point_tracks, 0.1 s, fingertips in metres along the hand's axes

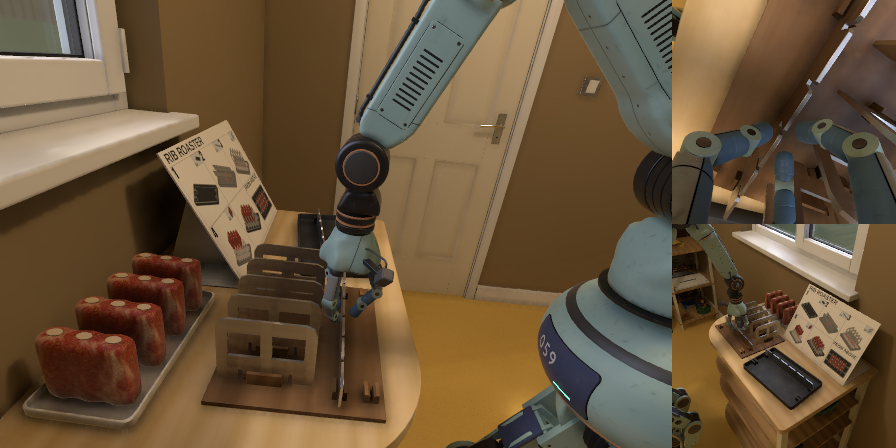R 11 141 605, -11 91 40, -99 -11 -1, 23, tips 0 -20 146, 17 10 147, -17 10 146. Base. Camera 435, 10 -91 -40
0: (350.8, 243.7, 0.557)
1: (354.5, 308.5, 0.605)
2: (328.9, 305.7, 0.604)
3 thumb: (0.000, -0.020, 0.146)
4 index: (0.017, 0.010, 0.147)
5 middle: (-0.017, 0.010, 0.146)
base: (0.000, 0.000, 0.000)

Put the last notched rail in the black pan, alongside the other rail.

0: (349.3, 253.9, 0.563)
1: (350.2, 317.0, 0.611)
2: (330.4, 314.7, 0.611)
3 thumb: (0.000, -0.016, 0.146)
4 index: (0.013, 0.007, 0.147)
5 middle: (-0.013, 0.007, 0.146)
